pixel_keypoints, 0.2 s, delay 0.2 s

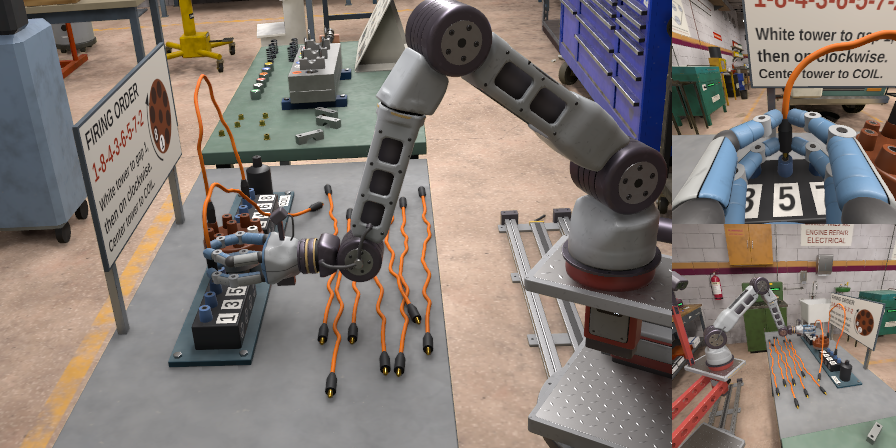R -207 61 1410, -99 4 13, 10 -46 88, 4, tips 18 -8 146, 18 11 146, -18 14 146, -18 -12 146. Base. Camera 773, -8 -90 -43

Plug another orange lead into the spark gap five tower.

R448563506379571508381563504t500524486i500466479m500465479r500535479 B500500500
